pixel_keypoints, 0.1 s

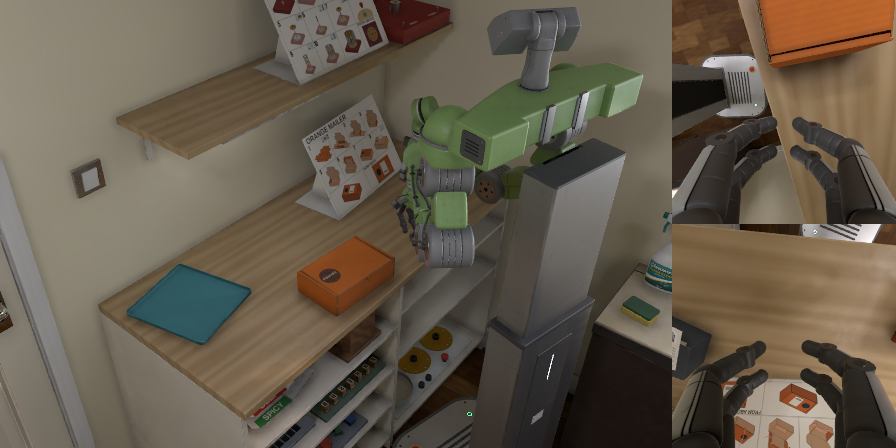R 252 -154 2249, -7 75 66, -55 52 -65, 39, tips 19 -27 147, 18 28 147, -18 27 147, -18 -27 147. L 233 18 2082, 0 82 58, -56 -48 68, 16, tips 18 16 147, 18 -16 146, -18 -15 146, -18 15 146. Base. Camera 1357, 0 -81 -58

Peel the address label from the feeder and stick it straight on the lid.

R580383497580420499570436496t500500500i500500500m500500500r500500500 L578459498570503499580514497t500500499i500500500m500500500r500500500 B503484485
